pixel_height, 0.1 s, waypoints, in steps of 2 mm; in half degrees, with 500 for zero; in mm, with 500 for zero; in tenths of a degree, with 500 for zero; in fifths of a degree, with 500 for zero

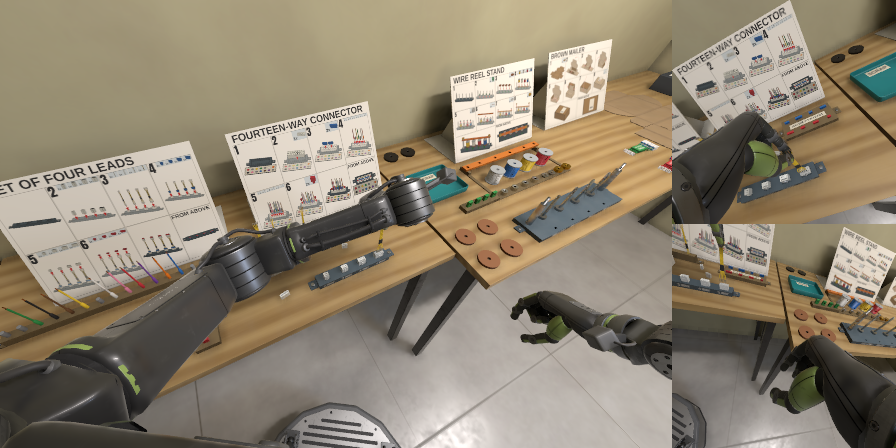R 382 555 207, -29 96 0, -2 0 100, 17, tips 15 24 124, 15 69 126, 6 43 74, -10 40 66, -21 39 60. L 111 483 424, 19 97 11, 51 0 -86, 0, tips 16 -41 124, 16 -54 126, 6 -44 67, -10 -42 60, -21 -40 54. Base. Head 6 49. Camera 1427, 0 75 66, 100 0 0

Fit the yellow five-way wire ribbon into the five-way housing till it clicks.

R521325436500500500499t500500500i500500500m500500500r500500500l500500500 L382224469505502503501t501494498i501507498m500500500r500501500l500500500 B500500499
